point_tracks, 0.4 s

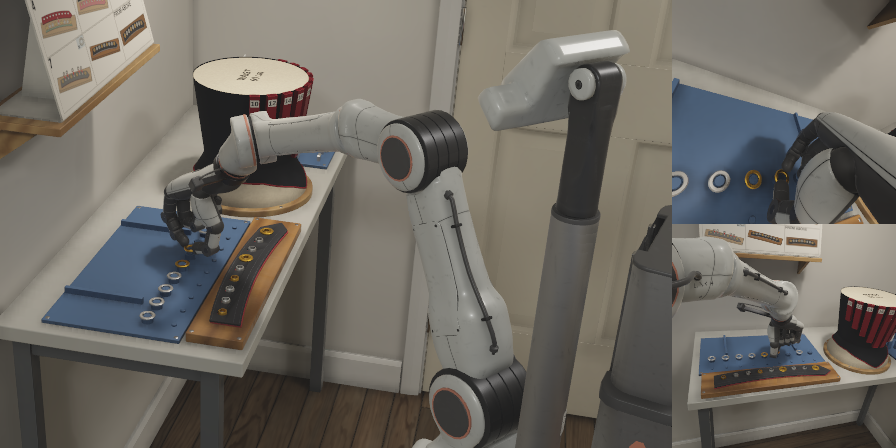R -265 48 1967, -6 89 45, -73 -35 59, 5, tips 25 46 154, 25 84 156, 9 61 99, -14 57 88, -30 56 79. Base. Camera 955, 6 -89 -45
0: (190.8, 189.9, 1.913)
1: (195.4, 251.4, 1.960)
2: (186.4, 246.4, 1.975)
3: (0.025, 0.046, 0.154)
4: (0.025, 0.084, 0.156)
5: (0.009, 0.061, 0.099)
6: (-0.014, 0.057, 0.088)
7: (-0.030, 0.056, 0.079)
base: (0.000, 0.000, 0.000)

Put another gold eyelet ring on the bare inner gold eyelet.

0: (215.1, 199.1, 1.864)
1: (218.4, 261.4, 1.912)
2: (211.0, 257.4, 1.924)
3: (0.025, 0.052, 0.152)
4: (0.026, 0.078, 0.154)
5: (0.009, 0.061, 0.092)
6: (-0.015, 0.058, 0.082)
7: (-0.029, 0.057, 0.075)
